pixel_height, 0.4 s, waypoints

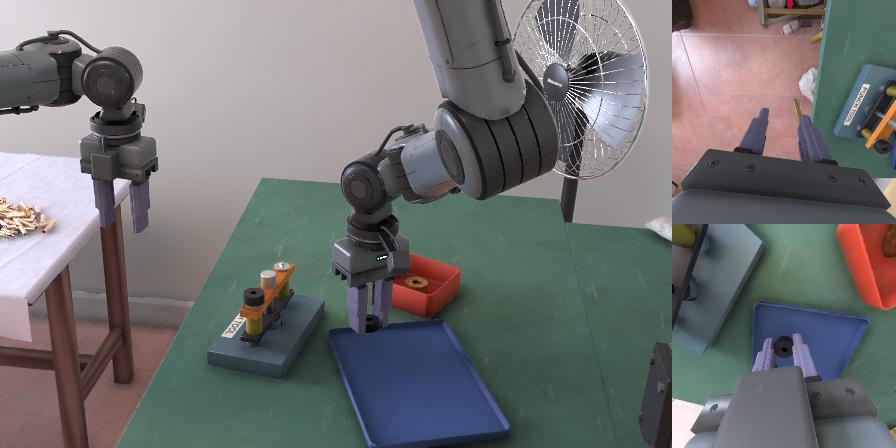R 62 651 1088, 0 100 1, 85 -1 52, 27. L -289 548 1177, 0 100 0, 96 0 -29, 42. Base. Camera 702, 1 42 91, 100 -3 0

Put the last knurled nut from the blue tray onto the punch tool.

R356296079499400500490 L123218154500500500500
